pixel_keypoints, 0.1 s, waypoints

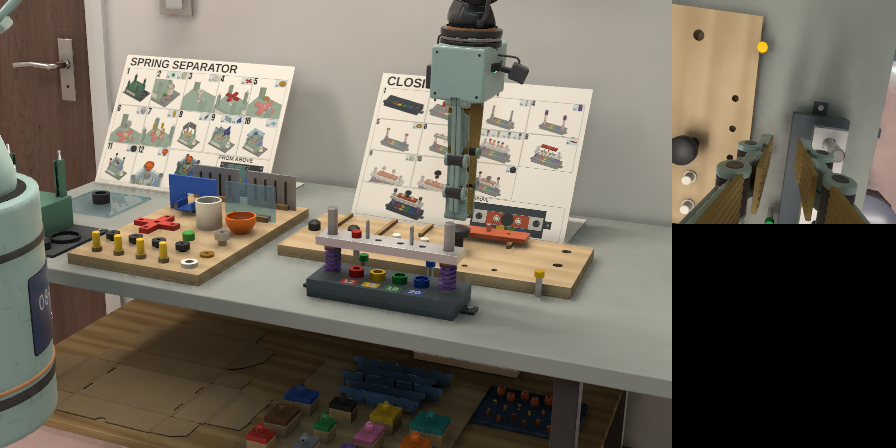R 190 -35 1513, -3 95 30, -41 27 -87, 27. Base. Camera 579, 0 -95 -30

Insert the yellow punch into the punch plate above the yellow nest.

R675382504674490504667502504 B500500500
